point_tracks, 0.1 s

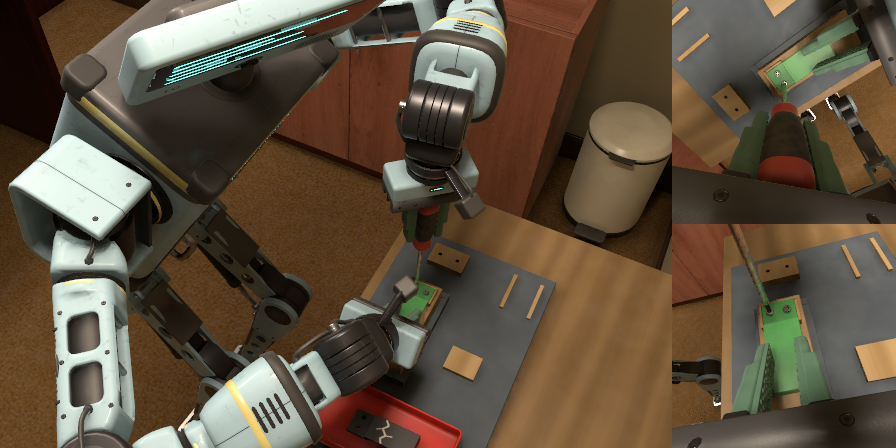R 100 129 1047, 40 -15 91, 87 36 -32, 20. L 119 7 991, 1 64 77, -97 19 -15, 29. Base. Camera 1821, 0 -64 -77
0: (375.5, 335.7, 0.939)
1: (391.9, 306.5, 1.054)
2: (416.6, 317.5, 1.041)
10: (430.3, 166.8, 0.899)
11: (405.0, 231.3, 0.988)
12: (438.9, 224.5, 0.995)
base: (0.000, 0.000, 0.000)

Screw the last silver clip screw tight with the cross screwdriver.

0: (375.9, 336.2, 0.940)
1: (392.0, 307.2, 1.055)
2: (416.8, 318.3, 1.042)
10: (431.7, 169.6, 0.901)
11: (415.7, 228.3, 0.996)
12: (430.0, 231.5, 0.992)
